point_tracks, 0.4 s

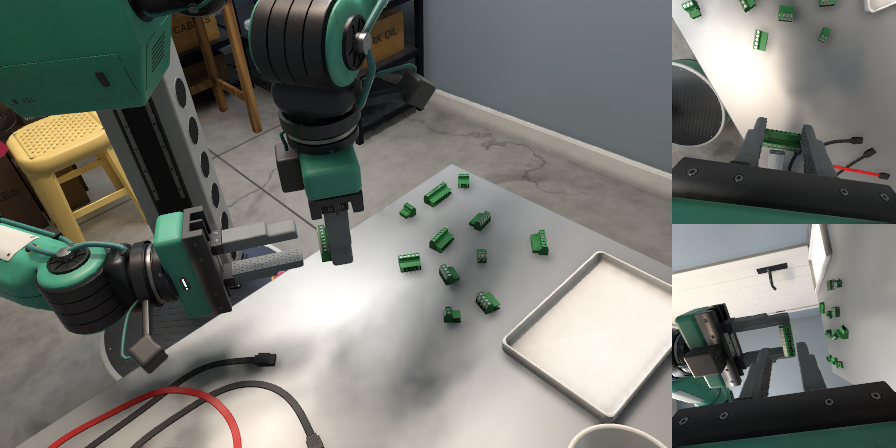R -50 22 534, 98 -21 6, 12 75 65, 29. L 2 13 535, 11 75 65, 14 63 -76, 40. Camera 473, -12 -76 -64
0: (171.8, 268.8, 0.527)
1: (282.8, 226.6, 0.518)
2: (291.3, 261.1, 0.550)
10: (322.3, 136.0, 0.457)
11: (341.4, 255.2, 0.512)
12: (333.0, 217.7, 0.558)

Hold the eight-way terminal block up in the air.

0: (175.6, 271.5, 0.528)
1: (286.4, 229.4, 0.519)
2: (294.7, 263.7, 0.551)
10: (322.5, 135.7, 0.457)
11: (340.9, 251.8, 0.516)
12: (333.8, 220.6, 0.554)
